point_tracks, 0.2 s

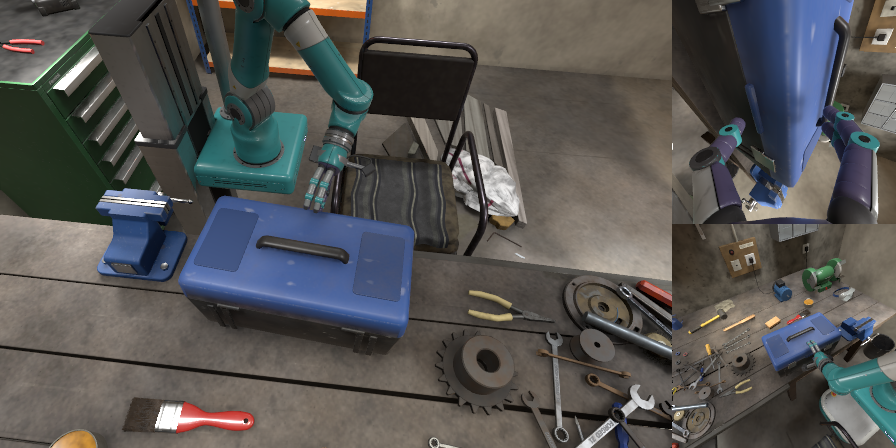R -39 -34 713, -31 95 -4, -7 -7 -99, 80, tips 0 -48 123, 10 46 124, -10 47 124. Camera 728, 3 -59 -81
0: (334.1, 149.4, 0.718)
1: (318.2, 208.8, 0.763)
2: (311.6, 203.0, 0.663)
3: (0.000, -0.048, 0.123)
4: (0.010, 0.046, 0.124)
5: (-0.010, 0.047, 0.124)

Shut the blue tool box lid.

0: (335.7, 130.2, 0.694)
1: (319.4, 192.5, 0.743)
2: (312.4, 184.7, 0.639)
3: (0.000, -0.050, 0.123)
4: (0.010, 0.048, 0.124)
5: (-0.010, 0.049, 0.124)
